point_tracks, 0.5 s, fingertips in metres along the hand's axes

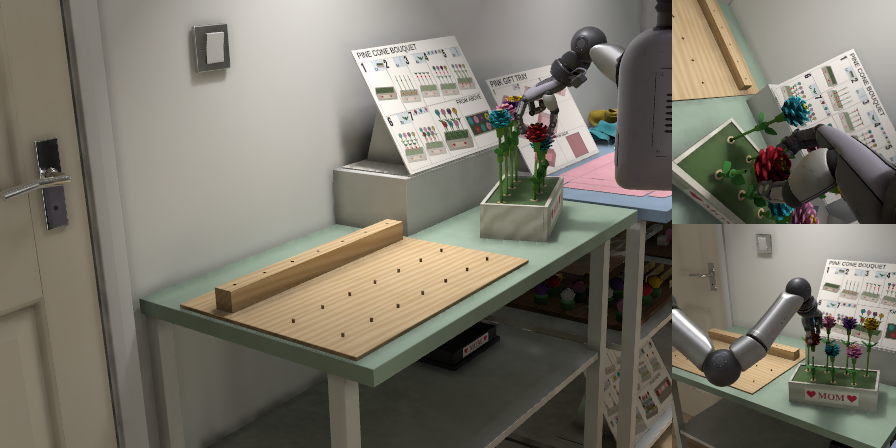R 422 -200 1822, 7 92 38, -91 -10 41, 40, tips 13 13 105, 20 67 106, 6 64 105, -8 37 47. Base. Camera 1311, -5 -96 -27
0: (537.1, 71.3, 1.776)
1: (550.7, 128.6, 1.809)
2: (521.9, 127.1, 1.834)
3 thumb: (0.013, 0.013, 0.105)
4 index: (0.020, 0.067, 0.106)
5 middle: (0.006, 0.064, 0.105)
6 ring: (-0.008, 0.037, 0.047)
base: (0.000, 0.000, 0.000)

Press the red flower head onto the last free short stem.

0: (536.3, 79.0, 1.782)
1: (546.2, 135.9, 1.818)
2: (524.7, 134.9, 1.835)
3 thumb: (0.016, 0.043, 0.096)
4 index: (0.018, 0.050, 0.103)
5 middle: (0.005, 0.049, 0.101)
6 ring: (-0.008, 0.036, 0.048)
